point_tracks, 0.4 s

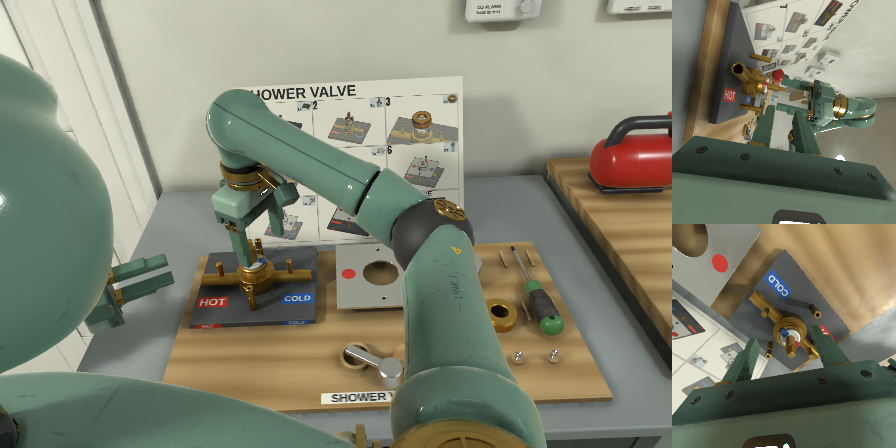R -117 30 744, 5 77 63, -51 57 -65, 72. L -262 71 711, 90 -31 32, -5 -78 -62, 26. Base. Camera 599, -5 -78 -62
0: (247.9, 178.4, 0.668)
1: (277.9, 225.3, 0.774)
2: (242.0, 259.9, 0.714)
10: (75.4, 298.9, 0.673)
11: (156.5, 258.6, 0.697)
12: (165.1, 280.8, 0.726)
base: (0.000, 0.000, 0.000)

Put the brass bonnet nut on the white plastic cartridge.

0: (318.6, 185.2, 0.652)
1: (350.4, 239.2, 0.743)
2: (297.9, 260.9, 0.711)
10: (76.1, 298.8, 0.673)
11: (157.2, 258.7, 0.697)
12: (165.7, 280.8, 0.726)
